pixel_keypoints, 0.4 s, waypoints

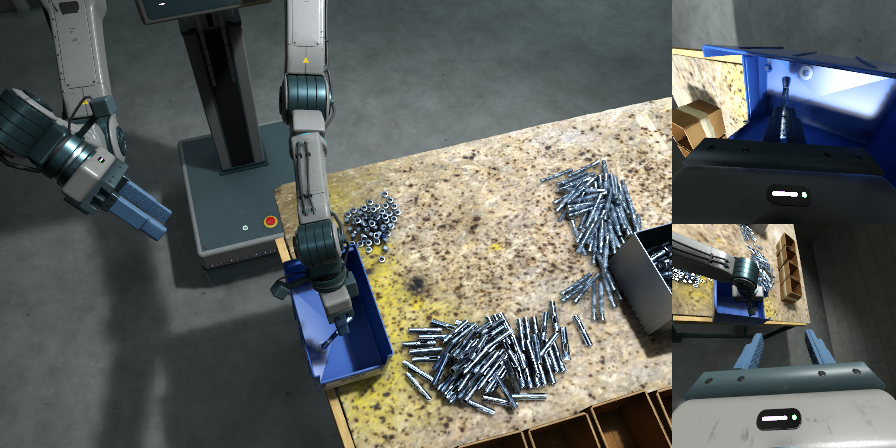R -246 -4 799, 73 59 35, 17 34 -93, 60. L 11 192 1092, 19 76 61, -26 -57 78, 8. Camera 1999, 0 -50 -87

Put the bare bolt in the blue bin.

R246413500 L497608526505660530512686518
